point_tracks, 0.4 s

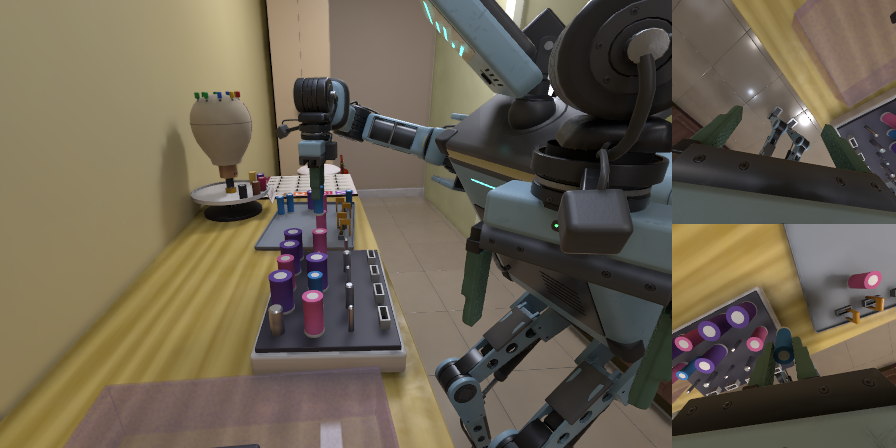R -42 -74 783, 2 92 38, 20 -38 90, 24. L 169 95 273, 2 93 37, -69 -26 68, 110. Base. Camera 414, -2 -93 -38
0: (314.8, 137.8, 0.737)
1: (314.5, 193.8, 0.763)
2: (319.2, 188.2, 0.803)
10: (582.5, 198.7, 0.228)
11: (467.7, 306.6, 0.317)
12: (651.4, 389.1, 0.229)
base: (0.000, 0.000, 0.000)

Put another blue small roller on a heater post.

0: (313.2, 148.1, 0.647)
1: (315.3, 211.0, 0.673)
2: (316.0, 204.4, 0.710)
10: (583.2, 198.5, 0.228)
11: (468.0, 306.4, 0.317)
12: (651.7, 389.0, 0.229)
